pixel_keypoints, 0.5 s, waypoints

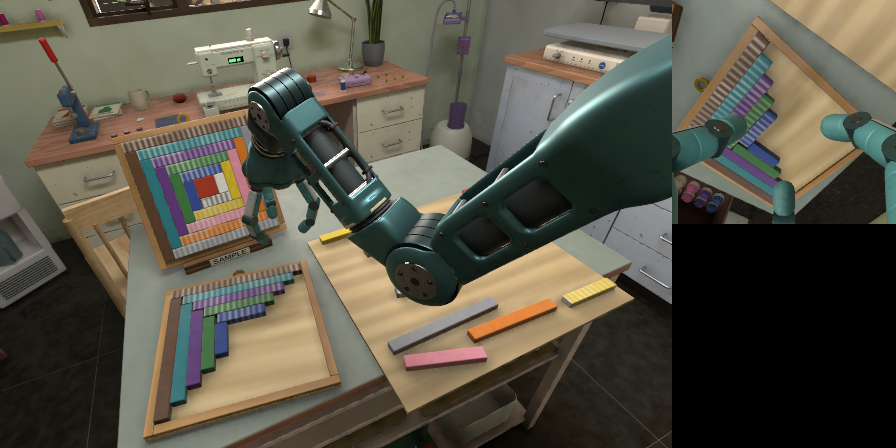R -98 0 635, 0 81 59, 44 53 -72, 64, tips 0 -41 152, 35 20 153, -35 20 152. Base. Camera 583, -7 -80 -60

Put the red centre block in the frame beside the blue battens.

R528320603527398591529427597t500500500i500500500m500500500 B500500500
